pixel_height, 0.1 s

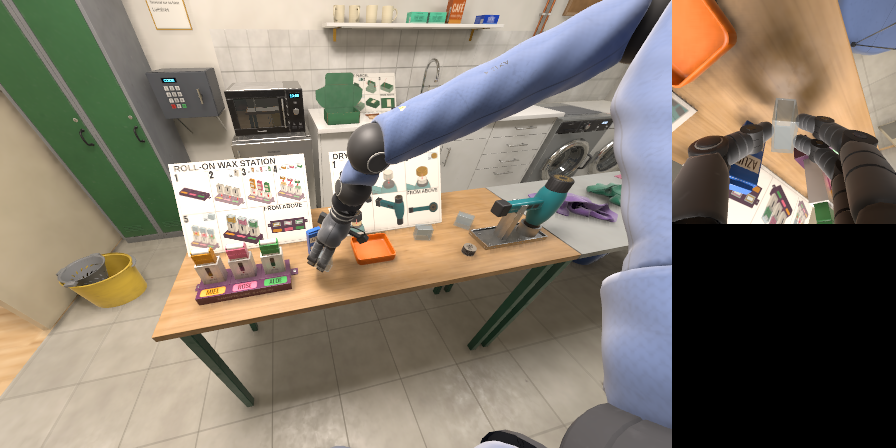R -40 493 456, -29 95 14, -41 1 -91, 26, tips 0 -25 176, 15 24 178, -15 23 178. Base. Head -8 39. Camera 559, 0 63 78, 100 0 0

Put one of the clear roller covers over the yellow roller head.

R315244115500492500485t500508498i500495498m500494498 B500500500
